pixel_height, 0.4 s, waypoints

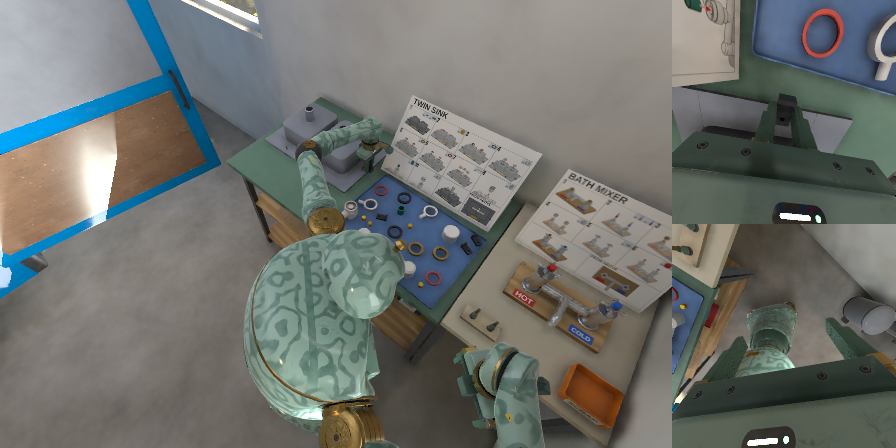R 264 775 92, 0 100 0, 12 0 -99, 110. L 112 1005 974, 0 100 -1, -67 -1 -74, 21. Base. Camera 1067, -2 83 56, 100 3 0

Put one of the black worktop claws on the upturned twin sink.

R468389292 L367166060501500500492 B500500500
